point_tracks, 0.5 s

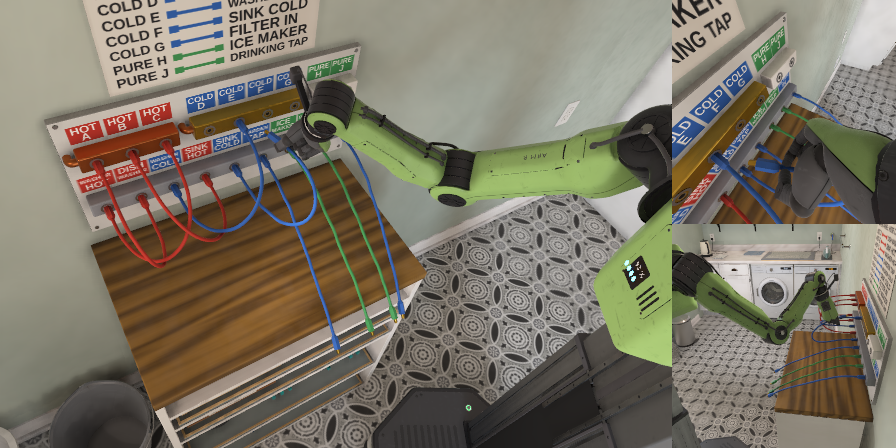R -108 -147 1017, -76 37 54, 51 -17 84, 0, tips 17 37 106, 19 53 107, 7 45 63, -10 43 56. Base. Camera 1904, 13 -59 -80
0: (325.9, 120.3, 0.953)
1: (277.8, 149.6, 1.009)
2: (283.9, 149.1, 1.026)
3: (0.017, 0.037, 0.106)
4: (0.019, 0.053, 0.107)
5: (0.007, 0.045, 0.063)
6: (-0.010, 0.043, 0.056)
base: (0.000, 0.000, 0.000)

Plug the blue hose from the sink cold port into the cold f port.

0: (313.1, 105.1, 0.982)
1: (275.0, 135.2, 1.058)
2: (282.9, 136.6, 1.071)
3: (0.022, 0.061, 0.089)
4: (0.025, 0.031, 0.089)
5: (0.007, 0.044, 0.063)
